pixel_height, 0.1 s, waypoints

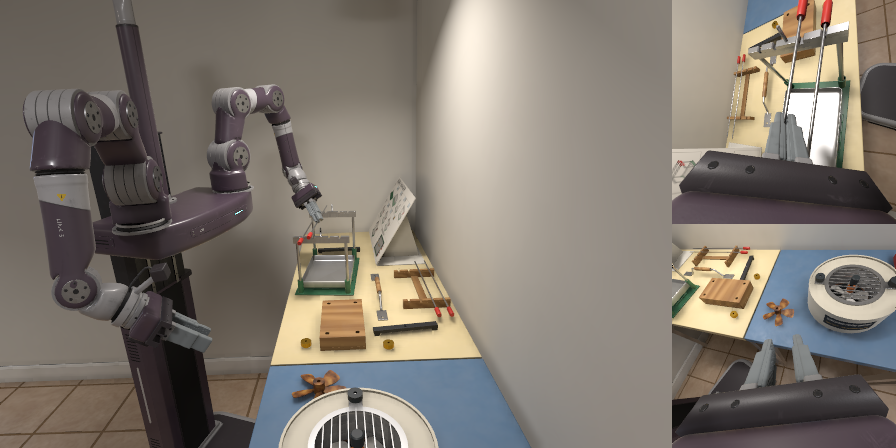R -271 412 644, 72 64 27, 36 0 -93, 26. L -85 405 1362, 41 70 -58, -82 56 9, 4. Base. Camera 631, -2 30 95, 100 5 0

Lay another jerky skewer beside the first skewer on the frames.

R201337219500500500500 L318220214500500500496 B500500500
